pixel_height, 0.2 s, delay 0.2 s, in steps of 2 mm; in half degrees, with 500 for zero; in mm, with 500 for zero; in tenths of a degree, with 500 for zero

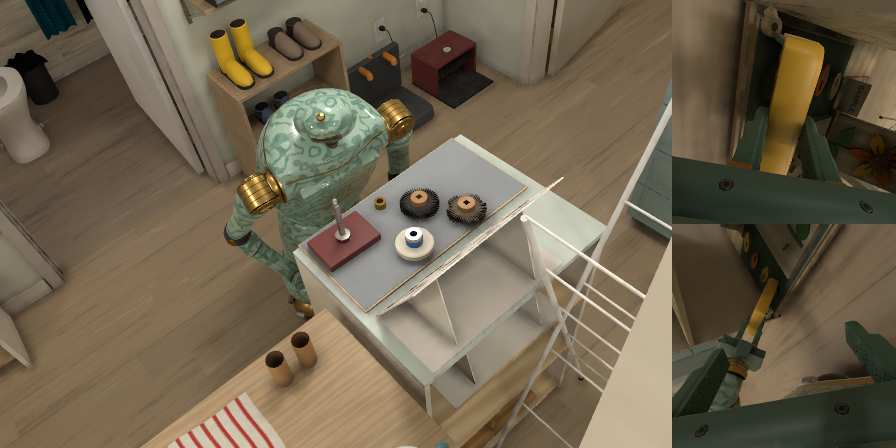R -234 1846 1212, 80 60 -6, -60 79 -8, 110. L 75 1958 1276, 42 74 -53, 45 -68 -58, 29. Base. Camera 2113, -12 76 64, 99 15 0

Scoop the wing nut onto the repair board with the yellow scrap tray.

L432289077501500501490 B500500500
